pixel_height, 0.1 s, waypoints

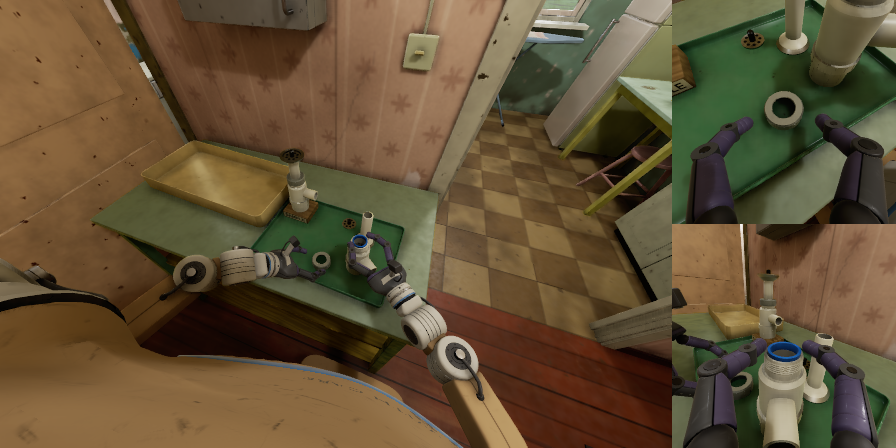R 66 480 338, -48 -3 88, 88 -3 48, 41, tips 0 -28 146, 0 30 147. L -70 577 337, 56 68 46, 63 0 -77, 73, tips 0 45 146, 0 -45 147. Base. Head 21 50. Camera 625, 0 77 64, 100 0 0

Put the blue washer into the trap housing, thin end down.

R360241146499500500516t500492500i500508500 L311260048500500499499t500500500i500500500 B500499500 E499500
